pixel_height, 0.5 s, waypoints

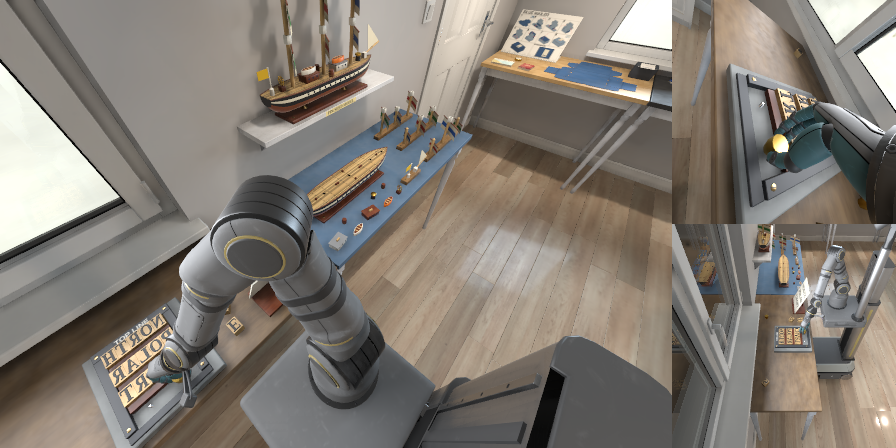R -350 649 111, 0 100 -1, -100 0 -4, 21, tips 12 23 104, 20 56 105, 5 56 105. Base. Head -48 50. Camera 696, 0 76 65, 100 0 0

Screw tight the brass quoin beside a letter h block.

R177374049501605501485t503514495i499496499m501495499 B500500500 E500500
